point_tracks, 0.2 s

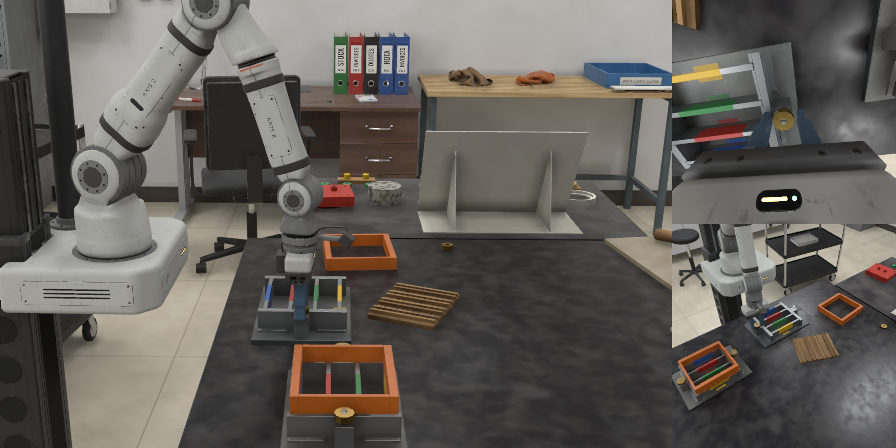R -66 160 1636, -1 95 31, -7 31 -95, 36. Base. Camera 719, 1 -95 -31
0: (299.8, 248.0, 1.599)
1: (301.8, 301.9, 1.662)
2: (298.6, 313.8, 1.609)
base: (0.000, 0.000, 0.000)

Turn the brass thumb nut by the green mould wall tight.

0: (299.9, 247.6, 1.599)
1: (300.9, 305.3, 1.645)
2: (299.7, 309.5, 1.626)
